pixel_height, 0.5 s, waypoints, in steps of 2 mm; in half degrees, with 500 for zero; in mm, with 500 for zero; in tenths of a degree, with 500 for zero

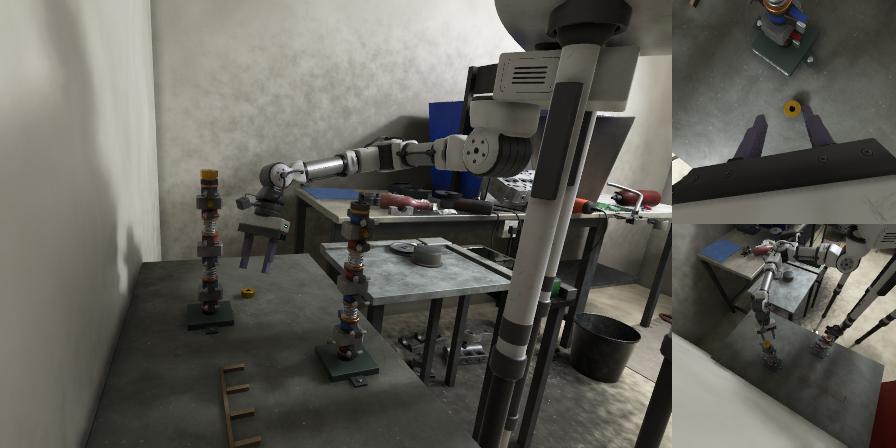R -168 329 823, -13 92 -37, -94 1 35, 50. Base. Camera 1167, 2 25 97, 100 -8 0

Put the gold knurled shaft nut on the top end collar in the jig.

R250275405502506500500 B500500500
